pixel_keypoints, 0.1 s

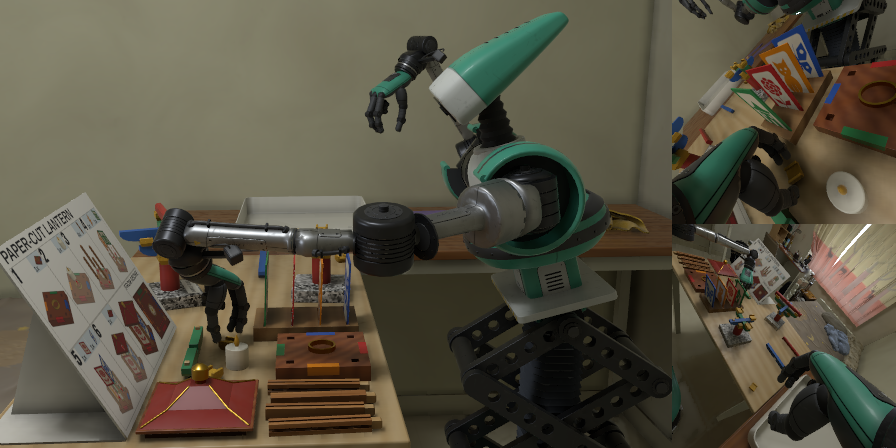R 130 -239 1829, 0 98 21, -88 10 -47, 40, tips 15 19 124, 24 74 125, 7 74 125, -10 40 66, -21 39 60. L -191 184 1296, 1 97 23, -47 21 -86, 37, tips 15 -21 124, 24 -73 125, 6 -72 125, -10 -40 66, -21 -39 59. Base. Camera 498, 0 -98 -22

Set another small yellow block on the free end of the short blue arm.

R552280500563353501540355499t500500500i500500500r500500500l500500500 L389560503380667500402650504t500500500i500501500m500500500r499500500l500500500 B500500500
